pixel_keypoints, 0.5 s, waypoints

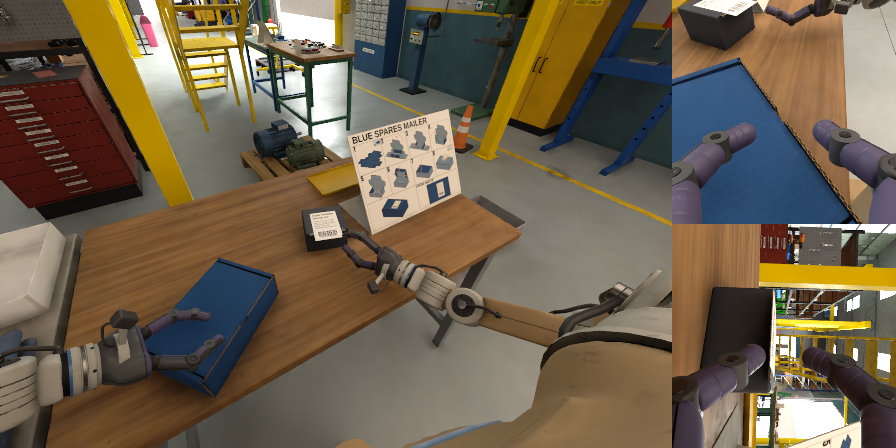R 29 48 689, -79 -41 45, 1 -75 -66, 26, tips 0 -22 146, 0 21 146. L -226 186 476, 67 -3 74, 66 49 -57, 40, tips 0 29 146, 0 -28 147. Base. Head -31 41. Camera 578, 0 -75 -66

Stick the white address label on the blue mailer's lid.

R533551544496530545496508540t500500500i500500500 L288695500380675497365636503t500499500i500500500 B500500500
